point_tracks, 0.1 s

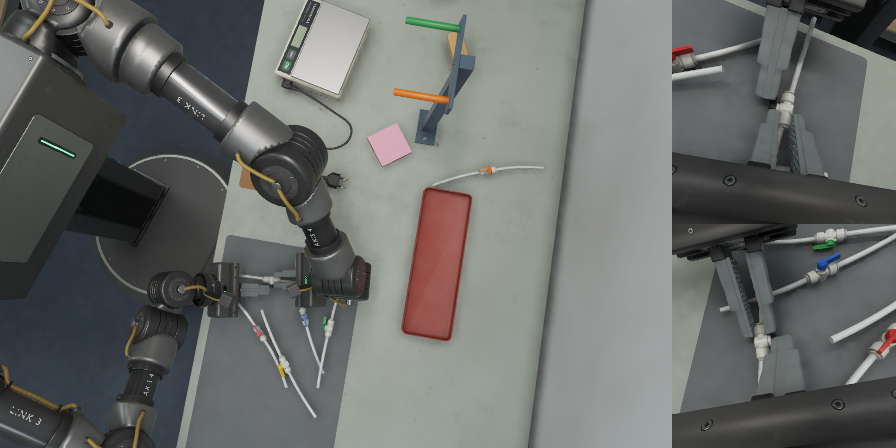R -160 144 1146, 75 9 65, -1 99 -12, 0. L -122 123 1152, -73 7 68, 0 -100 10, 12. Base. Camera 1175, 1 -10 -99
0: (212.0, 288.8, 1.068)
1: (261.9, 284.4, 1.147)
2: (261.7, 293.7, 1.145)
10: (318.3, 279.2, 1.071)
11: (279.4, 271.5, 1.153)
12: (279.2, 286.2, 1.150)
base: (0.000, 0.000, 0.000)

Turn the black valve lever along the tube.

0: (211.8, 288.9, 1.067)
1: (261.6, 284.5, 1.147)
2: (261.4, 293.7, 1.145)
10: (318.8, 278.9, 1.071)
11: (280.0, 268.1, 1.155)
12: (279.7, 289.7, 1.149)
